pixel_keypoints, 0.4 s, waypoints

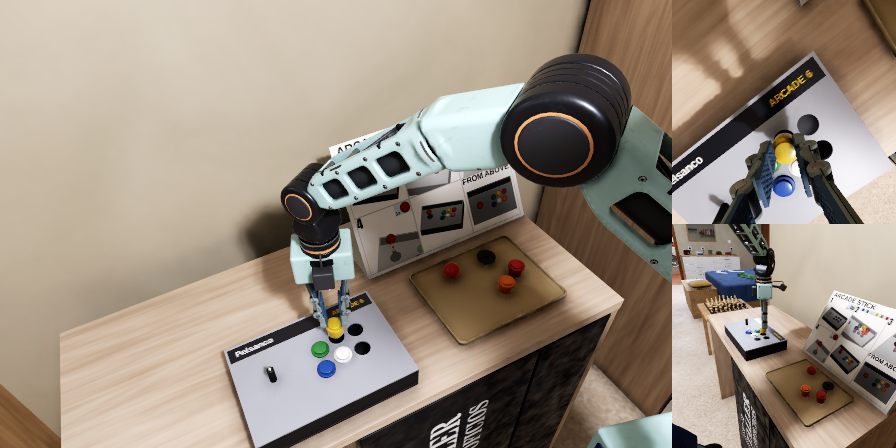R -5 163 870, 10 74 67, 99 -10 -4, 24. Base. Camera 817, -10 -73 -67

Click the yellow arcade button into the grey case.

R490583521488648519507646520
